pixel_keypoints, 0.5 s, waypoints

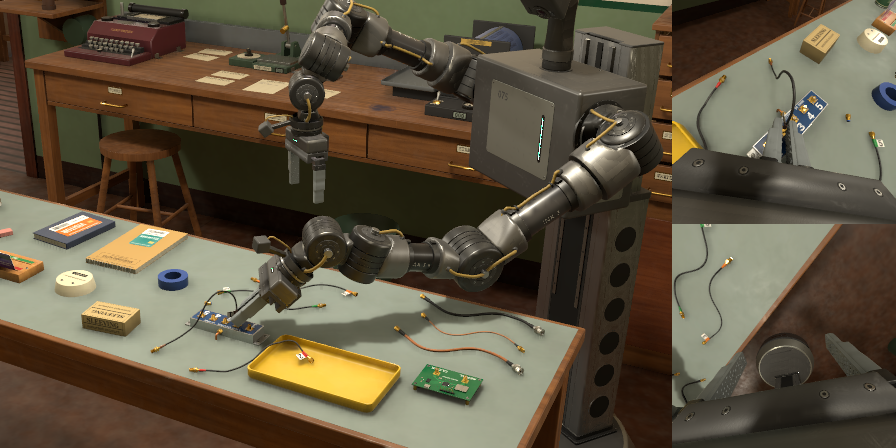R -63 -77 1924, -2 92 40, -45 -36 82, 110. L -174 166 1645, -74 65 19, -12 -40 91, 7. Camera 849, 2 -92 -40

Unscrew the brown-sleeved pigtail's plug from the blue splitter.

R470362500 L433550534397633497406638505
